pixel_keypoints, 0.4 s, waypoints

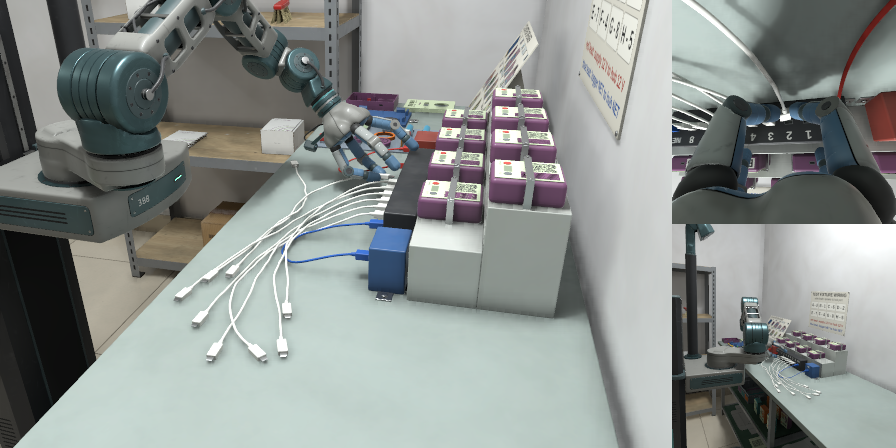R 94 -111 1199, 65 76 7, 75 -65 16, 83, tips 0 -19 155, 22 0 158, 0 83 157, -87 0 157. Base. Camera 1276, -1 -90 -44

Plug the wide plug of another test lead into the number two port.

R501350503523438503555397501t500508496i488500495m500500500r501500501 B500500500
